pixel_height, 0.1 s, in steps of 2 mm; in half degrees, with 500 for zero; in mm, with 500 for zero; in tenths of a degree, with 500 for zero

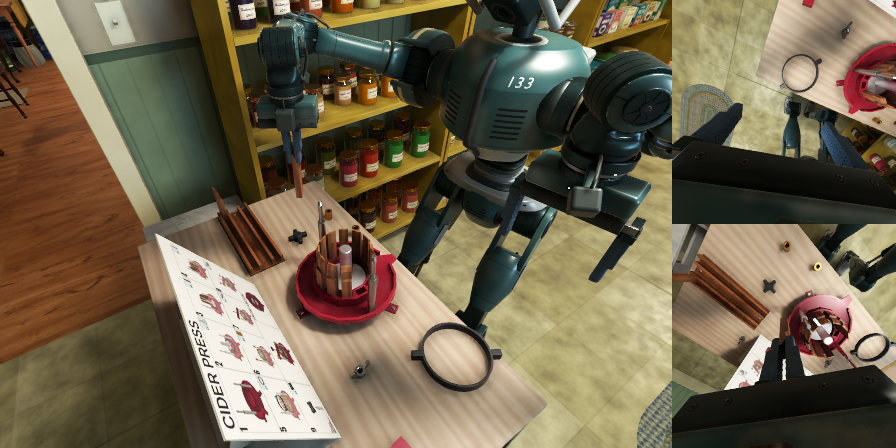R -100 367 635, 0 100 0, 100 0 -5, 6. L 277 342 331, 1 100 0, -68 0 74, 110. Base. Camera 1438, -2 66 75, 100 4 0

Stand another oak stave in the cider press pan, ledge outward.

R312154548500515500494 L549246548 B500500500
